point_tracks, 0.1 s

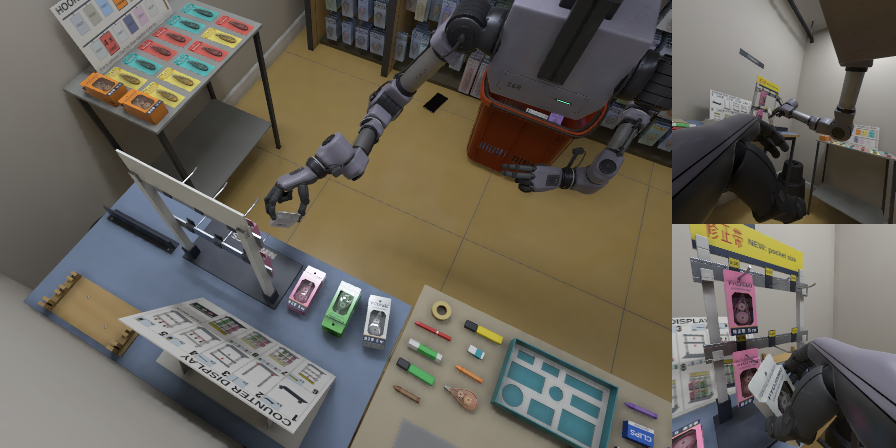R -133 -21 1072, -21 95 25, -93 -12 -34, 50, tips 14 14 124, 23 80 125, 5 80 125, -12 43 56, -28 40 51. L 545 -173 1253, -70 -25 67, 71 -19 67, 63, tips 15 -8 124, 24 -86 126, 5 -86 125, -11 -40 66, -27 -38 59. Base. Camera 1072, -1 -48 -88
0: (293.2, 170.7, 1.042)
1: (297.7, 216.5, 1.084)
2: (271.8, 213.3, 1.060)
3: (0.014, 0.014, 0.124)
4: (0.023, 0.080, 0.125)
5: (0.005, 0.080, 0.125)
6: (-0.012, 0.043, 0.056)
7: (-0.028, 0.040, 0.051)
10: (551.8, 173.6, 1.173)
11: (516.3, 165.9, 1.281)
12: (505.0, 168.5, 1.225)
13: (0.015, -0.008, 0.124)
14: (0.024, -0.086, 0.126)
15: (0.005, -0.086, 0.125)
16: (-0.011, -0.040, 0.066)
17: (-0.027, -0.038, 0.059)
base: (0.000, 0.000, 0.000)

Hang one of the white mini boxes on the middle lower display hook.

0: (288.6, 167.3, 1.058)
1: (288.3, 213.1, 1.089)
2: (267.9, 208.5, 1.078)
3: (0.015, 0.029, 0.122)
4: (0.023, 0.072, 0.124)
5: (0.005, 0.072, 0.123)
6: (-0.012, 0.042, 0.056)
7: (-0.027, 0.040, 0.051)
10: (551.8, 173.6, 1.173)
11: (516.3, 165.9, 1.281)
12: (505.1, 168.5, 1.225)
14: (0.024, -0.085, 0.126)
16: (-0.012, -0.040, 0.066)
